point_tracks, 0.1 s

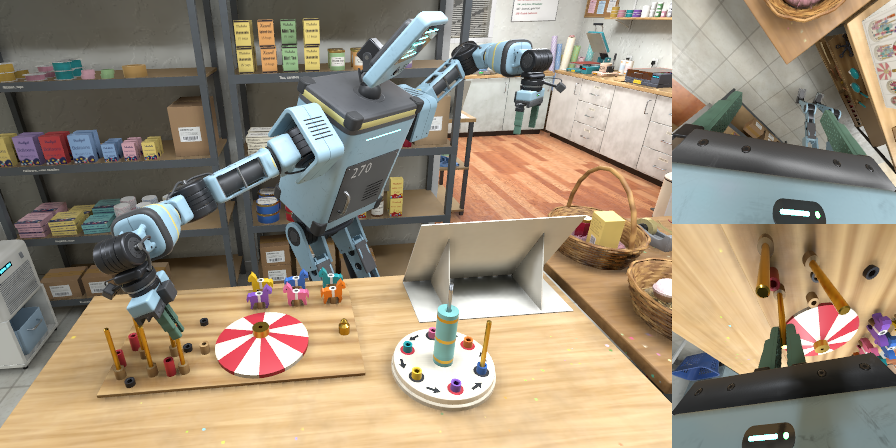R -343 229 922, 36 83 44, -7 -44 89, 9. L 630 -323 1433, 2 90 43, -69 33 -64, 110. Base. Camera 727, -2 -90 -44
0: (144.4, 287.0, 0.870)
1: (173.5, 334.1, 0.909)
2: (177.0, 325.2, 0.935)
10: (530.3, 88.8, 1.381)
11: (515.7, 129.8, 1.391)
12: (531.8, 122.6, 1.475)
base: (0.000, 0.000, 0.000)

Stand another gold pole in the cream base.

0: (143.8, 284.3, 0.867)
1: (173.5, 330.3, 0.910)
2: (175.9, 324.1, 0.928)
10: (530.2, 88.8, 1.381)
11: (515.7, 129.7, 1.391)
12: (531.7, 122.6, 1.475)
